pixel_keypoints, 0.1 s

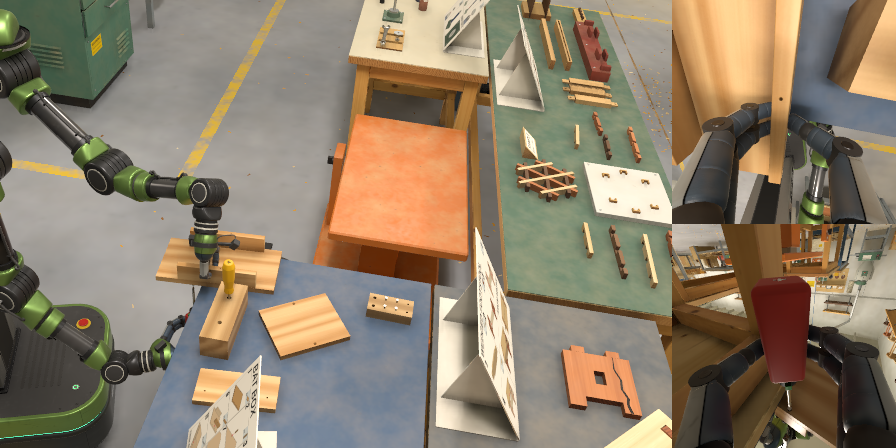R -406 293 1939, 62 -58 54, -79 -43 44, 35, tips 0 -26 143, 12 27 147, -12 26 146. L -337 126 1797, -7 68 73, -9 72 -69, 9, tips 0 10 142, 12 -16 146, -12 -16 147. Base. Camera 2108, 9 -76 -64

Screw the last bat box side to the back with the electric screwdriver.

R327693500364656501354645498t500532486i500471489m500471488 L371530507373579508374570505t500471483i500529486m500530486 B500500500
